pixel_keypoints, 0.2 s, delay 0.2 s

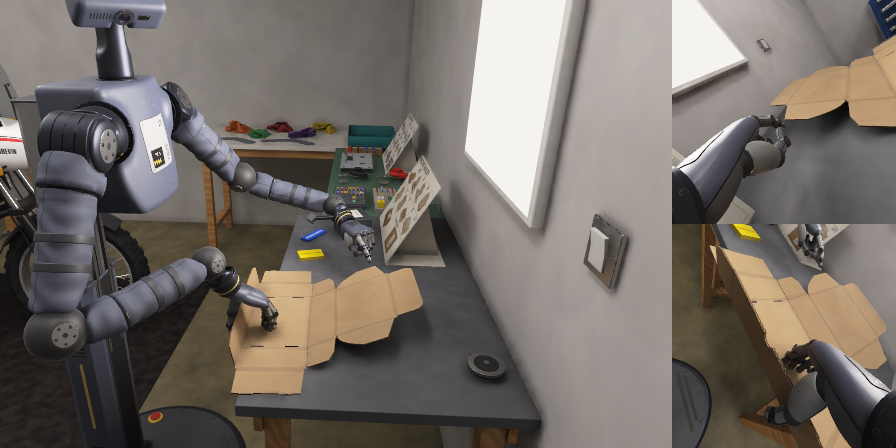R -211 250 1162, -8 94 33, 83 -13 55, 70, tips 15 5 124, 21 90 126, 4 89 125, -12 89 122, -28 91 108. L 79 113 1448, 25 97 -7, -47 18 86, 0, tips 33 -78 95, 29 -110 121, 6 -40 64, -10 -37 59, -21 -37 55. Base. Camera 1487, 2 -93 -37

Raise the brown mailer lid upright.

R414591505393664501430651505t500500500i502506500m499508501r500500500l500499500 L514521492523579493527578493t500500500i500501500m500499500r500499500l500501500 B500500500
